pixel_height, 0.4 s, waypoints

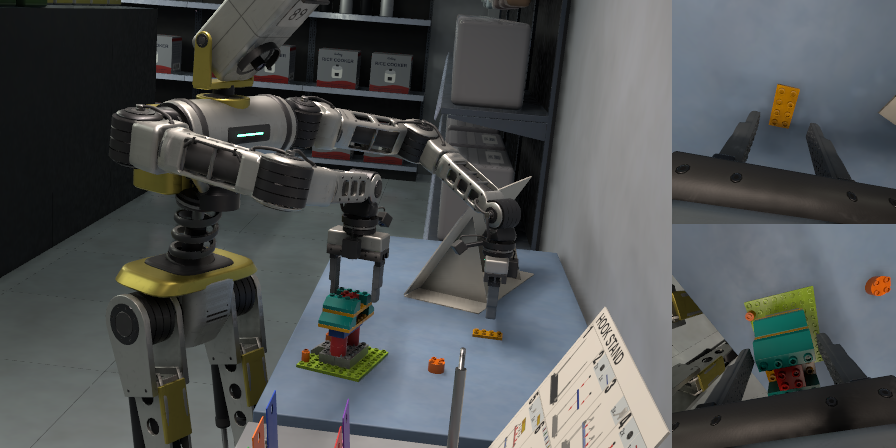R 76 542 1701, 1 100 0, 92 -1 -40, 74. L 378 612 1869, 1 100 0, 18 0 98, 55. Base. Camera 675, 2 23 97, 100 -7 0

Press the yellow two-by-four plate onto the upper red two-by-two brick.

R349275170500502500536 L488321033500500501500 B500500500
